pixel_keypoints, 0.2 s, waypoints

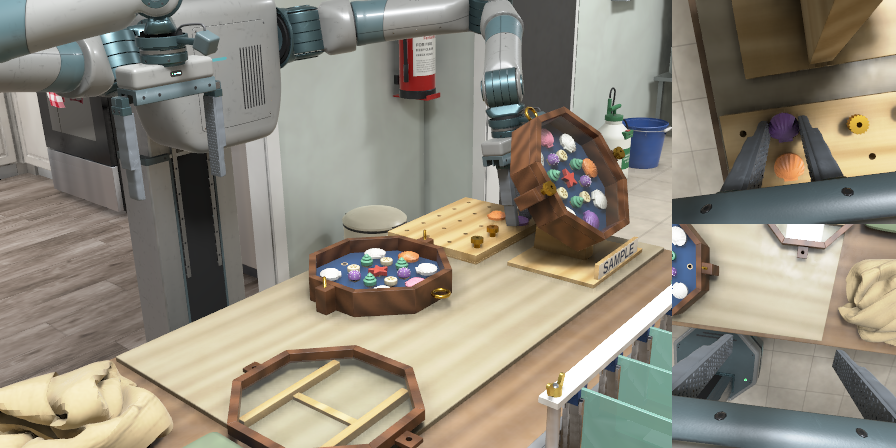R -225 -65 1085, 5 94 34, -69 28 -66, 128. L 366 -15 1518, 18 96 23, -69 28 -67, 37. Base. Camera 566, -5 -94 -34

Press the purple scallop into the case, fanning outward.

R333307500384414500299450500 L671382495673476497685466493 B500500500
